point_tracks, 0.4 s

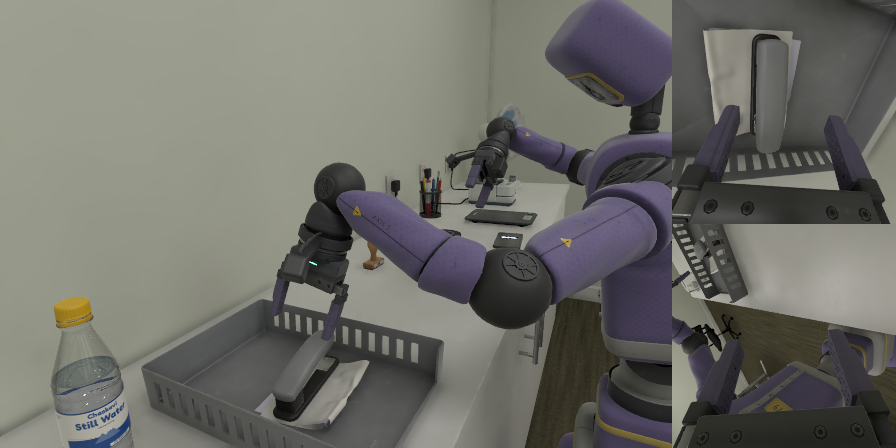R 308 -68 963, -43 84 -34, 50 53 69, 68. L -44 123 579, -27 94 22, -88 -33 33, 68. Camera 387, -4 -97 -24
0: (491.9, 149.4, 1.004)
1: (469.4, 180.0, 0.933)
2: (480.4, 203.2, 0.993)
10: (326.0, 231.6, 0.553)
11: (273.8, 303.3, 0.593)
12: (330.9, 330.2, 0.564)

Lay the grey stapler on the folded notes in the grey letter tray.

0: (492.0, 149.4, 1.004)
1: (469.5, 179.9, 0.933)
2: (480.5, 203.2, 0.993)
10: (299.4, 200.7, 0.532)
11: (246.5, 284.6, 0.555)
12: (306.6, 306.9, 0.522)
